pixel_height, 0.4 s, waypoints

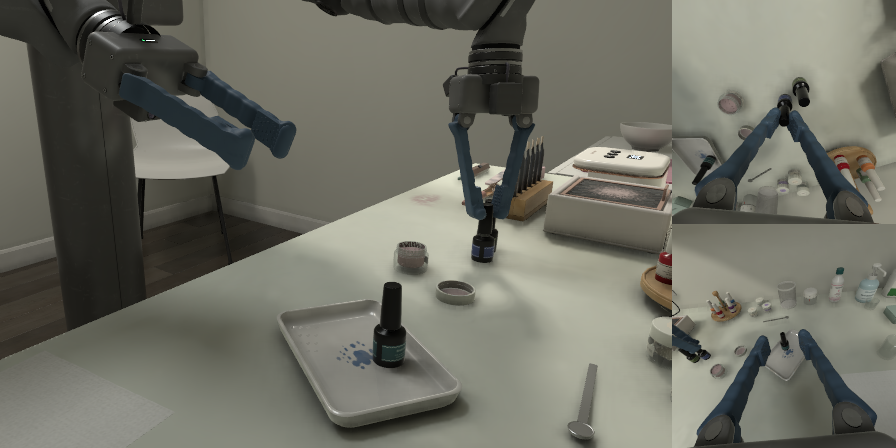R -66 79 471, 81 40 -44, -47 -1 -88, 46. L 197 192 673, 2 99 -14, 99 0 16, 12. Camera 264, 1 31 95, 100 -2 0

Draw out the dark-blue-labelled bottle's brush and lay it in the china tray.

R190140193501500501500 L487207072500500500488
